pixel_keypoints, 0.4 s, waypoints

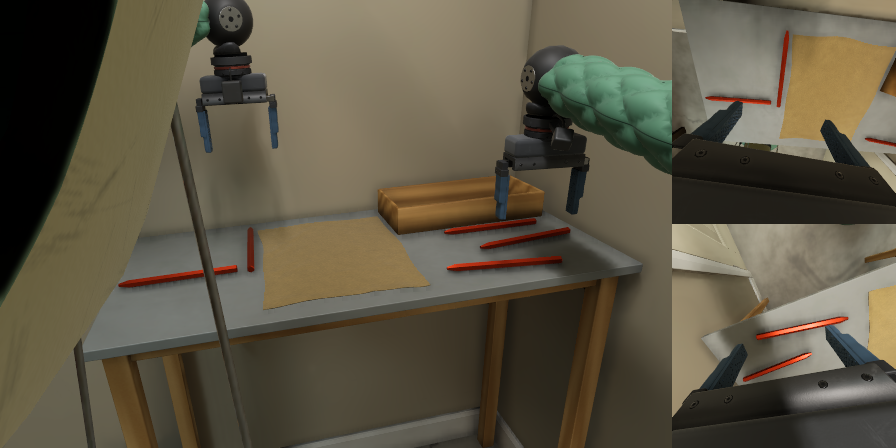R 332 -26 766, 5 93 37, -100 7 -5, 110. L -174 -149 856, 5 93 37, 100 -7 5, 110. Base. Camera 400, -5 -93 -37

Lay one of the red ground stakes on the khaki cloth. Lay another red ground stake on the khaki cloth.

R711365510724467519679478499 L399308506431405506383410506 B500500500
